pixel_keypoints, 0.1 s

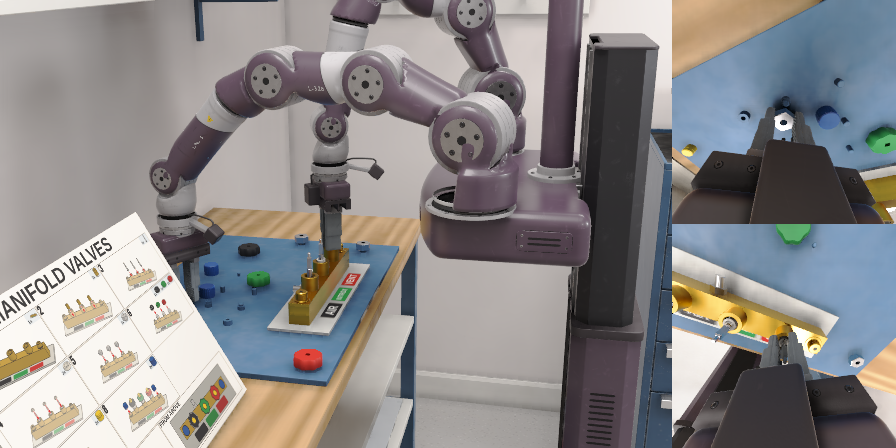R -9 33 1563, 2 95 30, -32 -28 91, 14. L -272 128 1477, 2 95 30, 73 -22 65, 27. Base. Camera 590, -2 -95 -30

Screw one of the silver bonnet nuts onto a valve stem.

R493433500497529502492522499 L343510500357601499337610501 B500500500
